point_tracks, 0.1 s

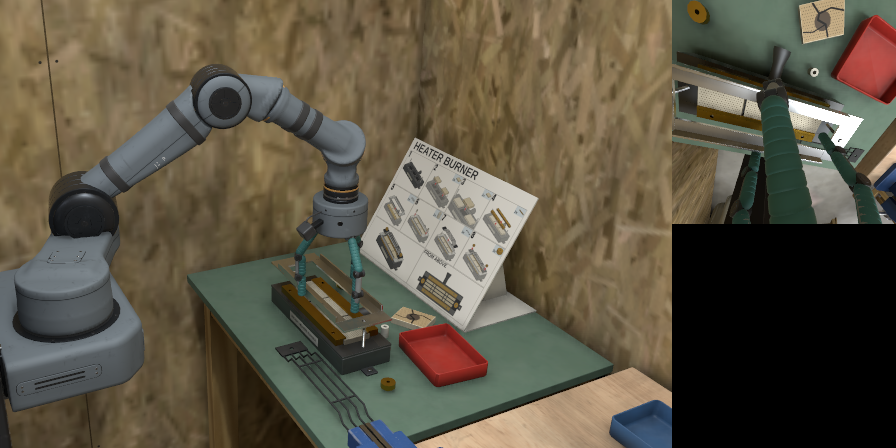R 1 134 1509, -4 92 40, 100 3 1, 117. Base. Camera 826, 3 -92 -40
0: (338.1, 235.9, 1.461)
1: (299.8, 292.1, 1.508)
2: (371.6, 294.5, 1.510)
base: (0.000, 0.000, 0.000)

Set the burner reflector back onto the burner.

0: (338.0, 238.9, 1.463)
1: (301.1, 294.9, 1.510)
2: (370.1, 297.2, 1.512)
